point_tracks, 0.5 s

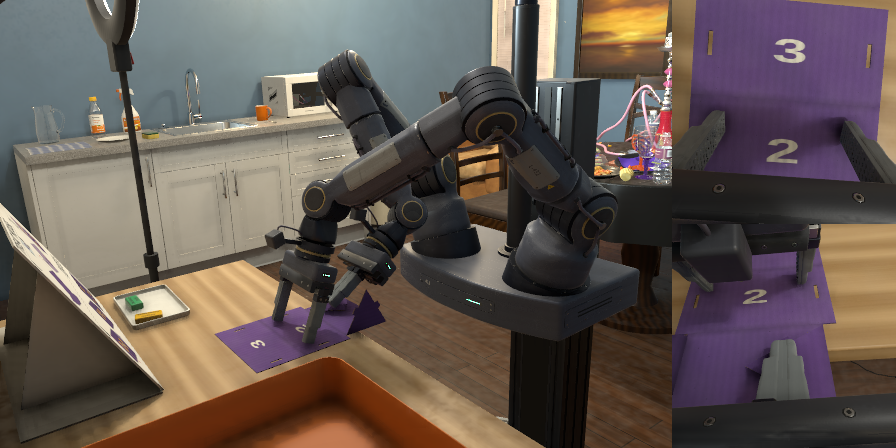R -3 142 1111, -65 71 -27, -56 -21 80, 0. L -75 176 1032, -27 96 7, -55 -21 81, 100. Base. Camera 473, -6 -96 -28
0: (373.4, 252.3, 1.143)
1: (336.2, 300.0, 1.103)
2: (330.3, 296.7, 1.119)
10: (310.4, 257.9, 1.023)
11: (276.4, 312.1, 1.080)
12: (310.0, 336.0, 0.983)
base: (0.000, 0.000, 0.000)

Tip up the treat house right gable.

0: (390.3, 238.0, 1.175)
1: (357.8, 285.5, 1.128)
2: (346.4, 279.9, 1.159)
10: (311.3, 255.5, 1.023)
11: (277.8, 310.0, 1.080)
12: (311.4, 333.5, 0.983)
